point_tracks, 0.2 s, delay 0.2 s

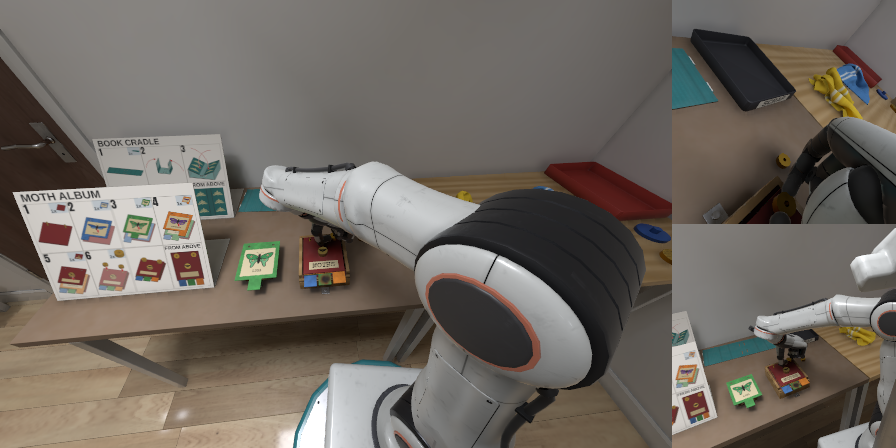R -4 50 713, 0 71 70, 89 -33 33, 9, tips 25 46 154, 25 87 156, 9 64 89, -14 61 79, -31 59 73. Base. Camera 594, 0 -71 -70
0: (333.5, 210.5, 0.629)
1: (329.8, 240.3, 0.708)
2: (337.7, 237.2, 0.718)
3: (0.025, 0.046, 0.154)
4: (0.025, 0.087, 0.156)
5: (0.009, 0.064, 0.089)
6: (-0.014, 0.061, 0.079)
7: (-0.031, 0.059, 0.073)
base: (0.000, 0.000, 0.000)

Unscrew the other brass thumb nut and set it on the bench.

0: (334.3, 210.3, 0.628)
1: (330.2, 240.4, 0.708)
2: (338.6, 236.5, 0.719)
3: (0.025, 0.043, 0.155)
4: (0.025, 0.089, 0.156)
5: (0.009, 0.063, 0.090)
6: (-0.013, 0.060, 0.080)
7: (-0.030, 0.059, 0.073)
